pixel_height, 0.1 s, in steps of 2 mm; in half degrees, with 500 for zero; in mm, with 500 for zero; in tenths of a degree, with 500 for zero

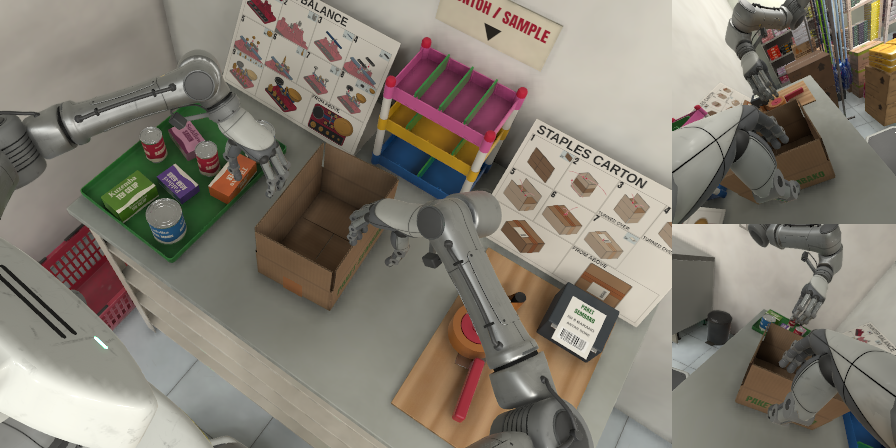R 131 966 515, -18 98 -9, -79 -9 61, 59, tips 12 13 134, 25 89 135, 7 89 136, -12 89 131. L -100 965 654, 0 98 -20, -91 9 41, 60, tips 12 -13 134, 25 -89 135, 6 -89 135, -11 -89 131. Base. Camera 2024, 6 86 51, 100 -6 0

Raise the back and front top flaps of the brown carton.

R362245522505493478499t500500500i500500500m500500500r500500500 L264190522522507505499t500500500i500499500m500500500 B500500500
